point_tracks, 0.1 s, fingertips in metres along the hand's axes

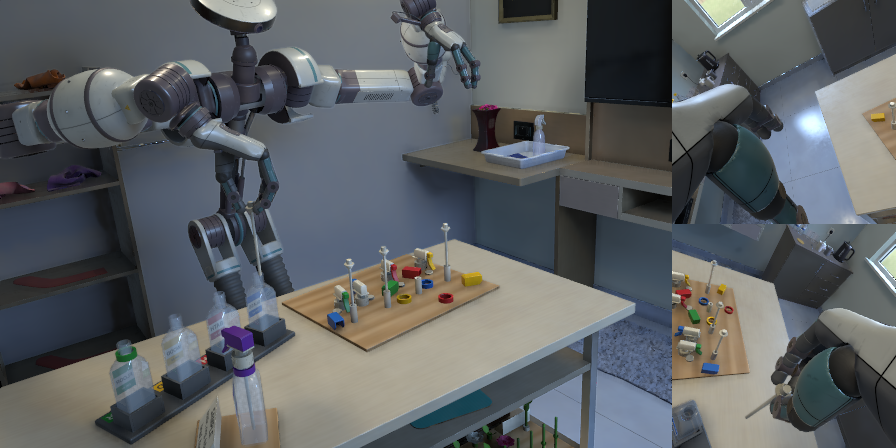R -164 -39 1172, 10 94 31, 100 -10 -3, 13, tips 21 41 153, 34 74 154, 8 74 154. L 316 -398 1731, 9 95 31, -68 -17 72, 119, tips 21 14 152, 30 -130 154, 6 -130 154. Base. Camera 656, -9 -95 -31
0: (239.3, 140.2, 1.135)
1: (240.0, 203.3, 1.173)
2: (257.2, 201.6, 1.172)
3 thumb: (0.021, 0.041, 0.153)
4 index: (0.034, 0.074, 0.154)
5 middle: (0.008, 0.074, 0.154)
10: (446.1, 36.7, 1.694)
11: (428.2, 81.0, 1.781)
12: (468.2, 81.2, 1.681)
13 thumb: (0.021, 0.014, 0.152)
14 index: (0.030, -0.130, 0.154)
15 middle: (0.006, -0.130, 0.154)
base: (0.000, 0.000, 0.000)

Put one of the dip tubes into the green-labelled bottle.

0: (207.8, 148.4, 1.099)
1: (212.5, 213.0, 1.136)
2: (223.3, 211.9, 1.137)
3 thumb: (0.021, 0.046, 0.152)
4 index: (0.033, 0.072, 0.154)
5 middle: (0.009, 0.072, 0.153)
10: (446.2, 36.6, 1.694)
11: (428.3, 81.0, 1.781)
12: (468.3, 81.2, 1.681)
